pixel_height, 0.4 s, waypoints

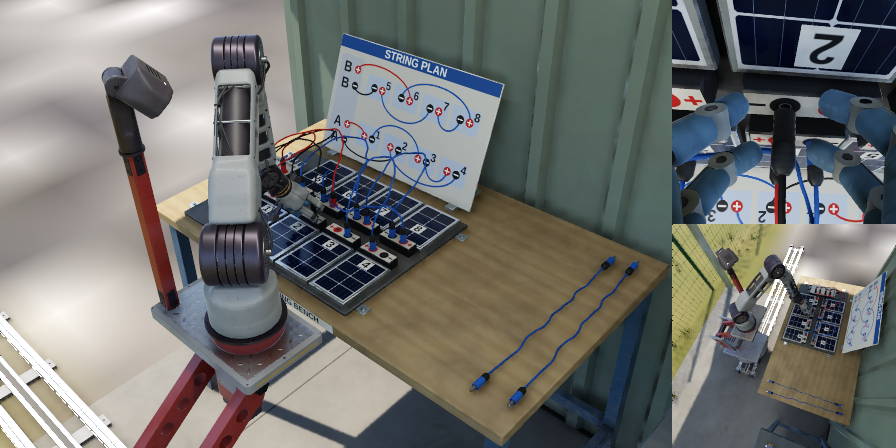R -146 1192 1738, 39 81 43, -78 3 63, 43, tips 18 -29 147, 18 30 147, -18 23 146, -18 -23 146. Camera 1267, -3 58 81, 100 6 0

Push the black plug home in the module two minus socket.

R308203096501500503499t500500500i500500500m500500500r500500500
